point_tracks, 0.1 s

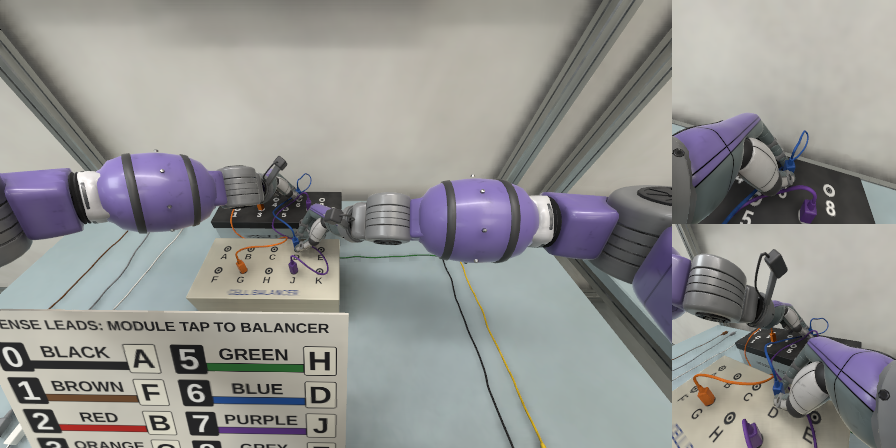R -79 41 497, -63 64 44, -25 -70 67, 0, tips 15 37 124, 16 58 125, 7 45 63, -10 43 56. L -108 -82 627, 56 30 77, 49 62 -61, 1, tips 15 -35 124, 16 -56 125, 6 -45 63, -10 -43 56. Base. Head 0 46. Camera 510, 0 -70 -72
0: (332.8, 204.2, 0.444)
1: (298.9, 245.6, 0.490)
2: (297.6, 238.6, 0.504)
3: (0.015, 0.037, 0.124)
4: (0.016, 0.058, 0.125)
5: (0.007, 0.045, 0.063)
6: (-0.010, 0.043, 0.056)
10: (259.3, 171.9, 0.534)
11: (296.7, 195.0, 0.620)
12: (293.7, 190.8, 0.633)
13: (0.015, -0.035, 0.124)
14: (0.016, -0.056, 0.125)
15: (0.006, -0.045, 0.063)
16: (-0.010, -0.043, 0.056)
base: (0.000, 0.000, 0.000)
head: (0.001, 0.799)

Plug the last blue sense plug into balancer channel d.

0: (333.6, 206.0, 0.449)
1: (300.2, 247.0, 0.495)
2: (298.9, 240.0, 0.509)
3: (0.017, 0.062, 0.113)
4: (0.021, 0.034, 0.113)
5: (0.007, 0.045, 0.062)
10: (259.0, 174.1, 0.538)
11: (296.1, 196.9, 0.624)
12: (293.3, 192.9, 0.636)
13: (0.019, -0.061, 0.113)
14: (0.021, -0.030, 0.112)
15: (0.006, -0.046, 0.063)
